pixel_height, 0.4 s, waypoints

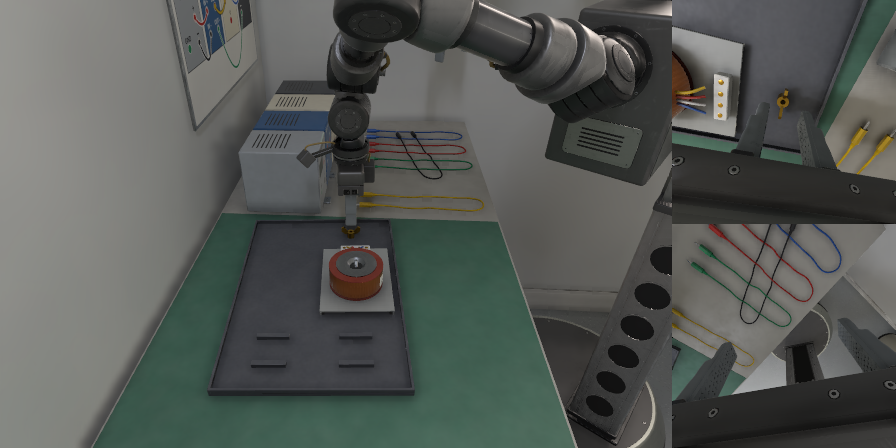R 278 291 1167, 0 100 0, 69 0 73, 110. L 17 503 779, 0 100 0, 2 0 100, 32. Base. Camera 565, -1 56 83, 100 3 0

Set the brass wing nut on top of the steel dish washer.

R452050274 L350228025500501501500
